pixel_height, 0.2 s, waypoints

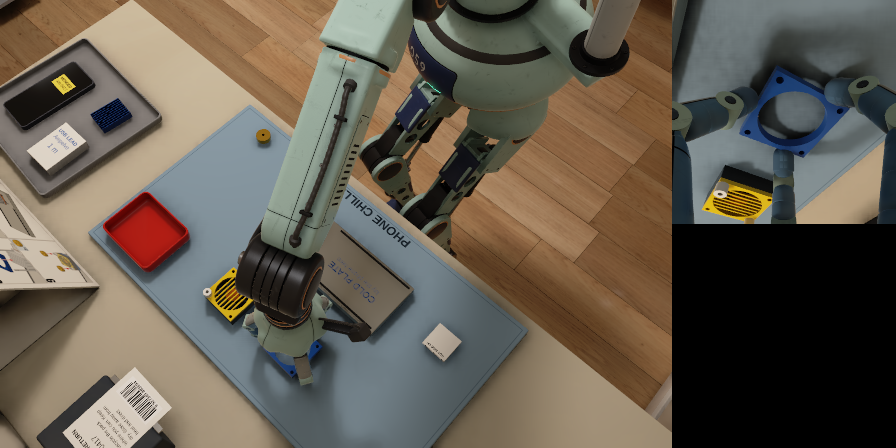R -63 860 255, 0 100 0, -69 0 -72, 58, tips 0 -29 145, 35 20 146, -35 20 146. Base. Camera 888, -1 89 46, 100 1 0

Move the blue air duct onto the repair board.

R296342023500500500485t500503499i486497497m513498497 B500500500
